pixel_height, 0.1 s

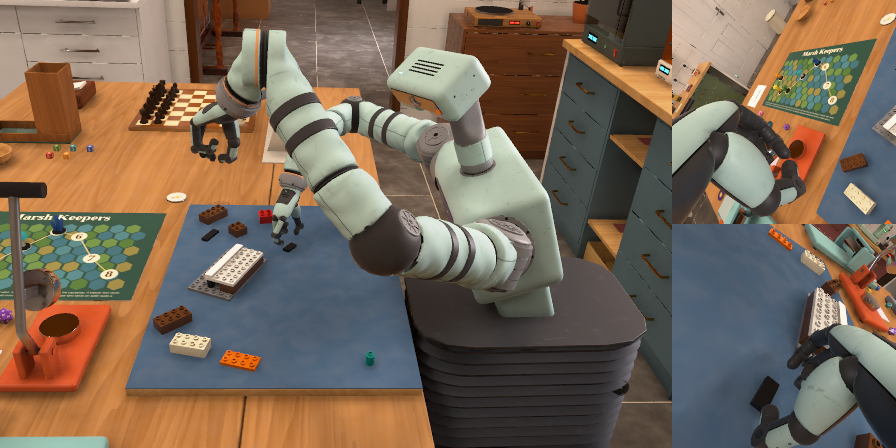R -81 735 1209, 11 99 -7, -54 0 -84, 27, tips 13 12 91, 13 67 92, 6 37 63. L -170 406 890, 0 100 0, 91 0 -41, 0, tips 15 -30 90, 15 -48 92, 5 -37 62. Base. Camera 775, 2 50 87, 100 -3 0

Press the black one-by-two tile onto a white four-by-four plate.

R288244028501500501501t499500500i500500500m500500500 L215162368500500500500t500500500i500500499m500500500
